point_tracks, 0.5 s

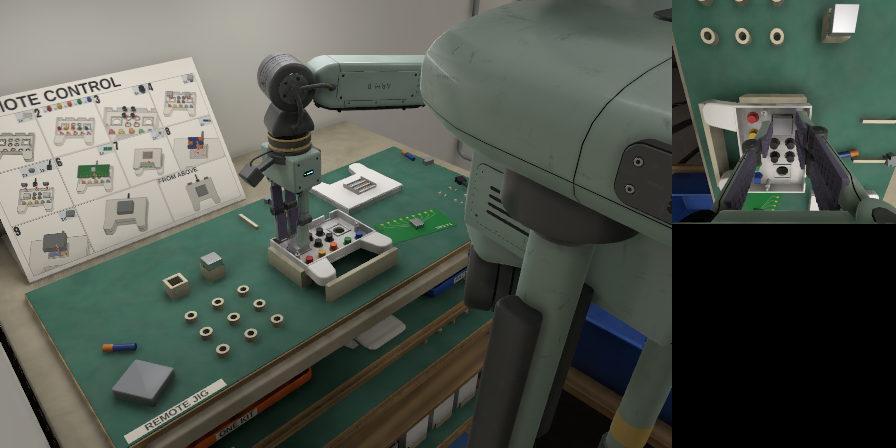R -66 11 875, 1 85 53, -66 -40 64, 29. Base. Camera 551, -1 -85 -53
0: (290.1, 163.0, 0.811)
1: (303.4, 236.0, 0.859)
2: (285.2, 223.8, 0.890)
base: (0.000, 0.000, 0.000)

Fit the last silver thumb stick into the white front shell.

0: (228.0, 166.6, 0.792)
1: (247.0, 242.3, 0.837)
2: (227.2, 227.3, 0.875)
